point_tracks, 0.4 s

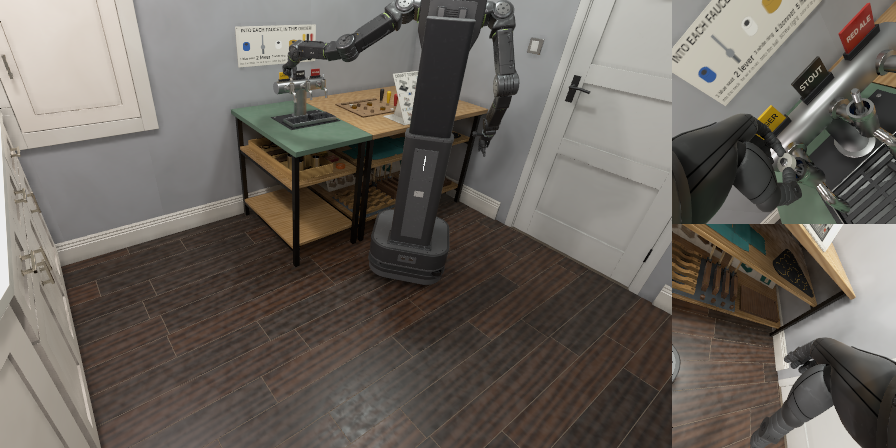R 801 -392 2131, 11 89 44, 11 -46 88, 81, tips 13 -10 103, 18 89 104, 3 90 105, -11 90 102, -24 88 86. L -243 -790 2130, -7 83 56, 51 51 -69, 8, tips 15 -24 90, 15 -53 92, 5 -37 57, -9 -35 50, -18 -34 46. Base. Camera 1515, 5 -84 -55
0: (482.4, 129.6, 2.077)
1: (483.3, 154.2, 2.086)
2: (479.1, 148.8, 2.175)
3: (0.013, -0.010, 0.103)
4: (0.018, 0.089, 0.104)
5: (0.003, 0.090, 0.105)
6: (-0.011, 0.090, 0.102)
7: (-0.024, 0.088, 0.086)
10: (290.7, 55.4, 2.063)
11: (291.7, 79.4, 2.120)
12: (289.5, 78.1, 2.140)
13: (0.015, -0.024, 0.090)
14: (0.015, -0.053, 0.092)
15: (0.005, -0.037, 0.057)
16: (-0.009, -0.035, 0.050)
17: (-0.018, -0.034, 0.046)
base: (0.000, 0.000, 0.000)

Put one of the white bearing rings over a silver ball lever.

0: (482.4, 129.6, 2.077)
1: (483.3, 154.1, 2.086)
2: (479.1, 148.7, 2.175)
10: (290.6, 59.1, 2.072)
11: (291.6, 82.9, 2.131)
12: (289.6, 81.7, 2.148)
13: (0.015, -0.026, 0.089)
14: (0.015, -0.049, 0.091)
15: (0.005, -0.037, 0.056)
